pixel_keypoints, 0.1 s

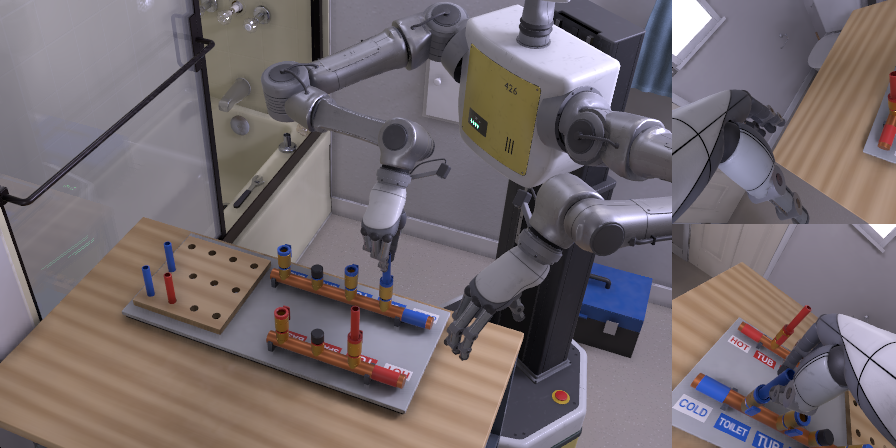R 98 69 1556, 2 78 62, -42 57 -70, 4, tips 16 37 134, 17 67 136, 7 48 68, -12 47 60. L 230 157 1251, 0 76 65, 86 -34 39, 104, tips 9 10 133, 25 -112 135, 6 -113 135, -11 -113 131. Base. Camera 1230, 0 -76 -64

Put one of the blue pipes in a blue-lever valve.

R551477498552544500546557497t500495500i500505500m500500501r500499502 L657566500 B500500500
